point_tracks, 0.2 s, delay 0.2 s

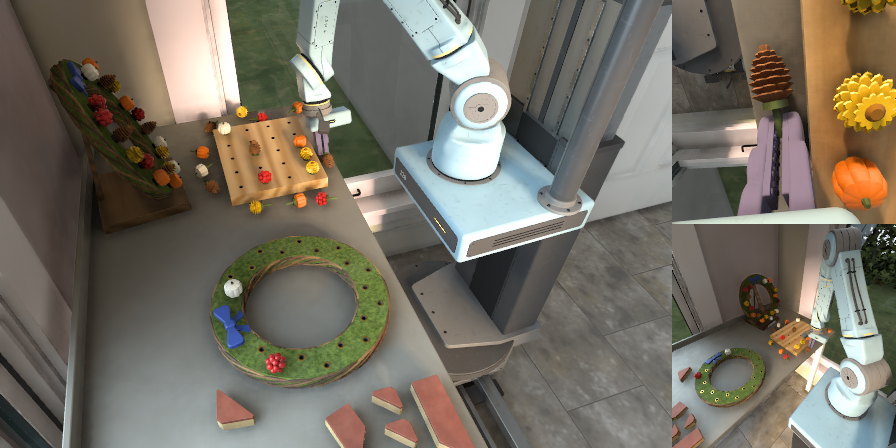R -35 -181 1191, 10 86 51, -91 28 -29, 4. Base. Camera 724, 0 -72 -69
0: (314.7, 99.1, 1.130)
1: (325.1, 146.8, 1.194)
2: (316.1, 149.1, 1.188)
base: (0.000, 0.000, 0.000)

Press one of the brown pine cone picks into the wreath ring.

0: (305.7, 81.1, 1.071)
1: (315.7, 132.8, 1.134)
2: (307.4, 134.5, 1.129)
